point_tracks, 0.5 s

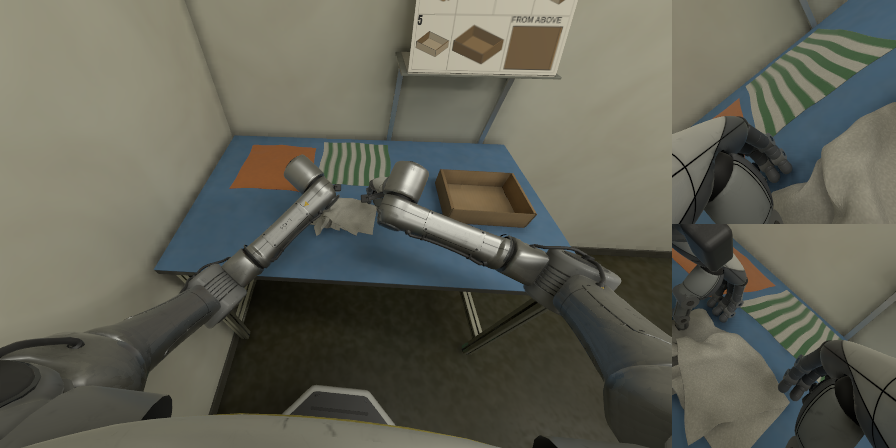R 119 -42 752, 0 63 78, -13 -77 62, 70, tips 12 8 134, 25 94 135, 6 94 135, -11 94 132. L -58 -74 842, -1 64 77, -8 76 -64, 55, tips 13 -15 134, 25 -86 136, 6 -86 135, -12 -86 131. Base. Head 5 50. Camera 1415, 0 -64 -77
0: (380.0, 178.7, 0.659)
1: (377.8, 220.5, 0.724)
2: (371.1, 198.6, 0.780)
3: (0.012, 0.008, 0.134)
4: (0.025, 0.094, 0.135)
5: (0.006, 0.094, 0.135)
6: (-0.011, 0.094, 0.132)
10: (315.9, 173.0, 0.750)
11: (316.4, 209.1, 0.818)
12: (319.1, 193.5, 0.866)
13: (0.013, -0.015, 0.134)
14: (0.025, -0.086, 0.136)
15: (0.006, -0.086, 0.135)
16: (-0.012, -0.086, 0.131)
base: (0.000, 0.000, 0.000)
head: (0.086, 0.871)

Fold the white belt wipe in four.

0: (380.0, 178.7, 0.659)
1: (377.8, 220.4, 0.724)
2: (371.1, 198.6, 0.780)
6: (-0.011, 0.095, 0.132)
10: (315.9, 173.3, 0.750)
11: (316.8, 207.6, 0.824)
12: (318.9, 195.3, 0.861)
13: (0.014, -0.021, 0.134)
14: (0.025, -0.075, 0.136)
15: (0.006, -0.075, 0.135)
16: (-0.012, -0.076, 0.131)
